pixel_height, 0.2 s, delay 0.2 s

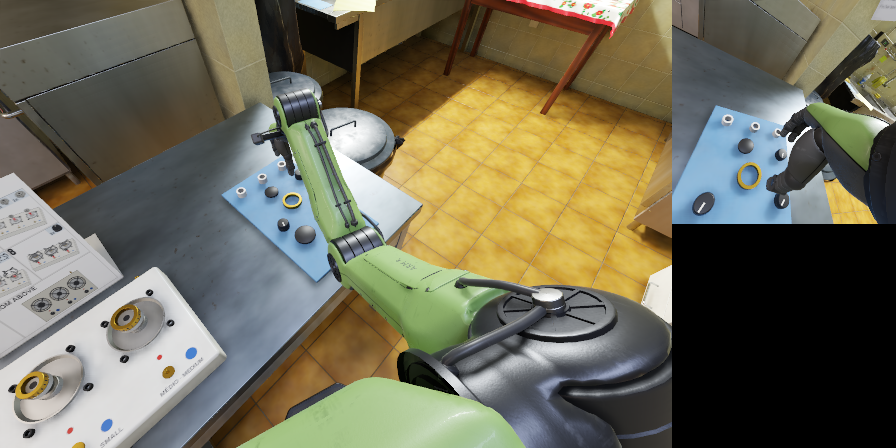R -129 500 556, 0 100 -1, -42 1 91, 66, tips 15 6 124, 24 88 126, 6 87 125, -10 40 66. Base. Head -26 54. Camera 672, 0 81 58, 100 0 0

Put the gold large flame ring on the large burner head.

R288184084500498500507t500496500i500503500m500503500r500500499 B500500500 E500500
